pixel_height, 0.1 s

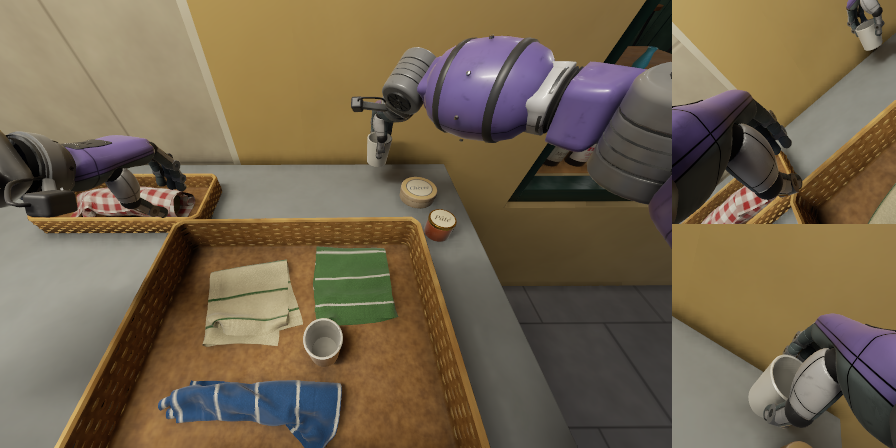R 100 337 549, 0 99 10, 0 -10 99, 48, tips 15 15 124, 21 78 125, 4 79 125, -12 72 122. L -261 272 295, 5 97 24, -21 24 -95, 34, tips 15 -23 124, 21 -71 126, 4 -71 126, -12 -72 122. Base. Head 0 49. Camera 465, 0 75 66, 100 0 0

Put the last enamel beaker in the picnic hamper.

R375143143500500500485t502512498i500493499m500496499r500500500 L167196193t500499501i500500500m500500500r500500500 B500500500
